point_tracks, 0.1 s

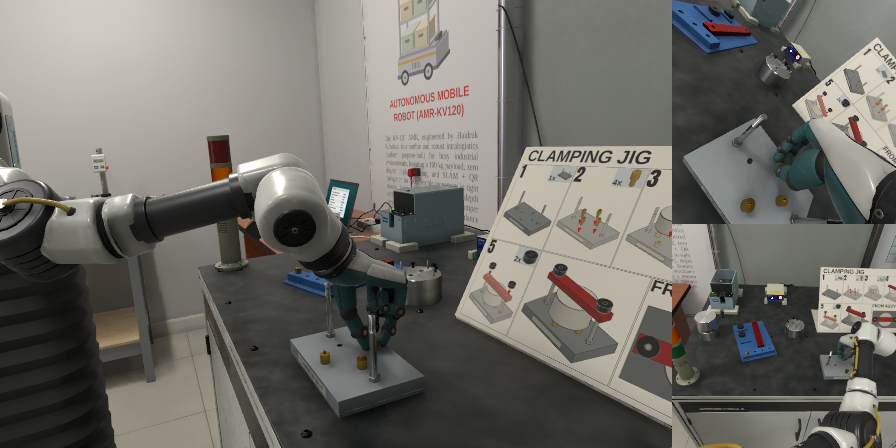R 46 150 599, 14 97 19, 72 -24 65, 2, tips 15 39 124, 23 53 125, 5 58 125, -10 43 56, -22 42 51. Base. Camera 282, -6 -98 -19
0: (357.7, 249.2, 0.576)
1: (364.4, 340.0, 0.592)
2: (375.6, 333.3, 0.606)
3: (0.015, 0.039, 0.124)
4: (0.023, 0.053, 0.125)
5: (0.005, 0.058, 0.125)
6: (-0.010, 0.043, 0.056)
7: (-0.022, 0.042, 0.051)
base: (0.000, 0.000, 0.000)

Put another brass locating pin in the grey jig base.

0: (358.4, 250.9, 0.577)
1: (365.5, 341.2, 0.593)
2: (375.7, 335.2, 0.606)
3: (0.014, 0.052, 0.120)
4: (0.022, 0.049, 0.124)
5: (0.005, 0.048, 0.120)
6: (-0.011, 0.043, 0.056)
